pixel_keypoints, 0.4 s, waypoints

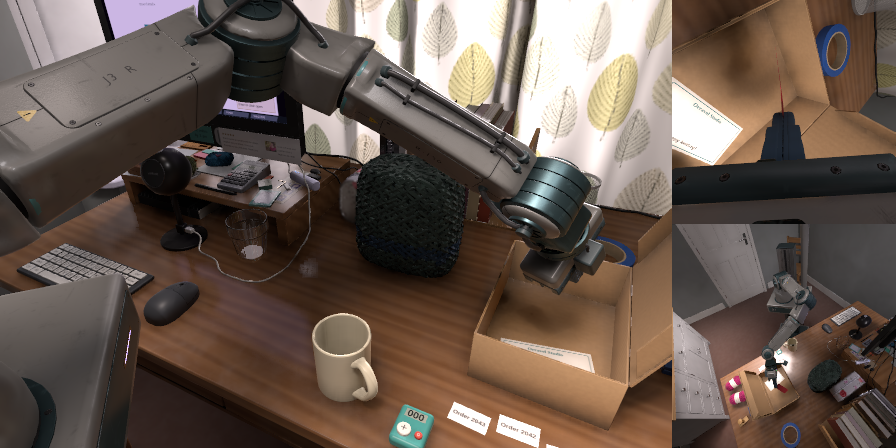R 339 69 623, 53 43 73, 57 -82 7, 0. Camera 524, -4 -86 -52

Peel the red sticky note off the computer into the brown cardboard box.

R710573551720623545727605544
